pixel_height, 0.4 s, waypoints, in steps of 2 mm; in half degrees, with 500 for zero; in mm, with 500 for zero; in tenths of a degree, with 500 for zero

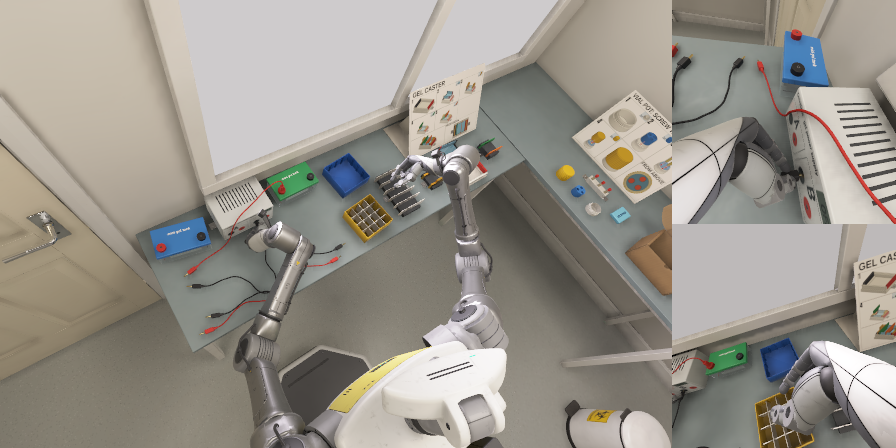R 391 1003 640, -59 70 -40, -13 41 90, 10, tips 15 32 134, 16 69 135, 7 47 80, -11 43 72. L -50 1205 524, 1 66 75, 66 -57 49, 0, tips 17 -40 133, 17 -61 135, 7 -48 68, -11 -46 60. Base. Camera 2029, 17 89 42, 98 -18 0

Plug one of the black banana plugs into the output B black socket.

R395180512500500500500t499500500i499501500m500501500r500500500 L256224411500500500501t506461479i509540475m500500500r500501501 B500500500
